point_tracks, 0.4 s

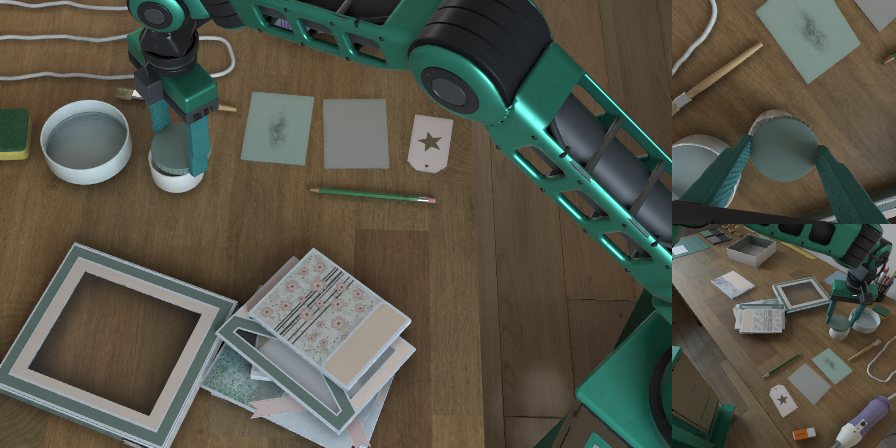R -206 -105 1477, -5 56 83, 62 67 -41, 76. Camera 1283, 1 -52 -85
0: (172.5, 82.7, 1.378)
1: (158.3, 120.3, 1.497)
2: (199.4, 166.8, 1.457)

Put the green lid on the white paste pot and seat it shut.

0: (167.2, 85.6, 1.392)
1: (155.9, 126.1, 1.508)
2: (189.7, 164.7, 1.475)
